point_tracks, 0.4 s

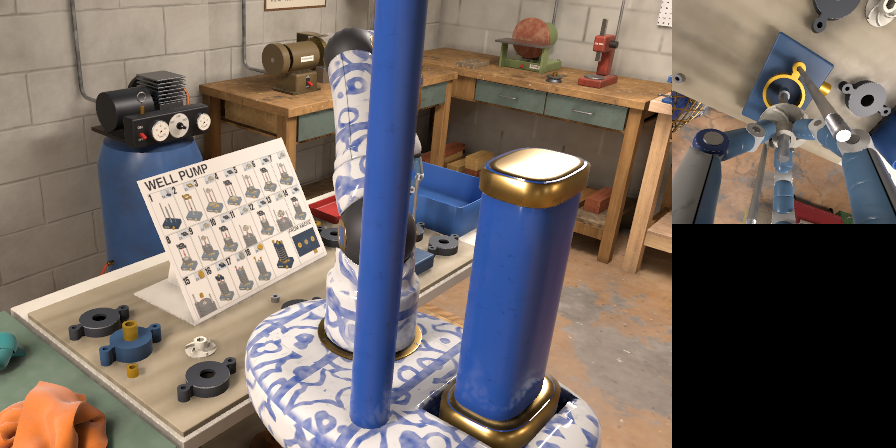R 138 -76 1543, -4 92 39, 67 -27 69, 20, tips 0 -18 147, 16 9 146, -16 8 147. Base. Camera 737, 4 -92 -40
0: (399.9, 138.5, 1.495)
1: (390.5, 191.7, 1.529)
2: (401.3, 187.5, 1.556)
3: (0.000, -0.018, 0.147)
4: (0.016, 0.009, 0.146)
5: (-0.016, 0.008, 0.147)
base: (0.000, 0.000, 0.000)

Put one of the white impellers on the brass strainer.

0: (397.3, 163.9, 1.519)
1: (390.2, 214.8, 1.557)
2: (396.8, 212.1, 1.574)
3: (0.000, -0.014, 0.145)
4: (0.012, 0.007, 0.144)
5: (-0.011, 0.006, 0.145)
